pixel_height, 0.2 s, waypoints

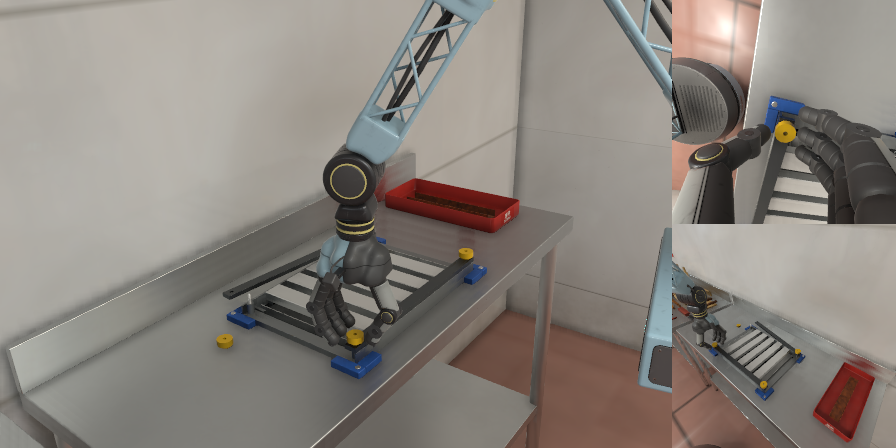R 5 595 929, -3 100 2, -88 -3 47, 35, tips 0 -30 176, 30 27 178, 0 29 178, -30 28 178. Camera 665, -2 40 92, 100 5 0

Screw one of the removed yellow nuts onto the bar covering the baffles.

R355328069500448499499t500500500i500500500m500500500r500499500
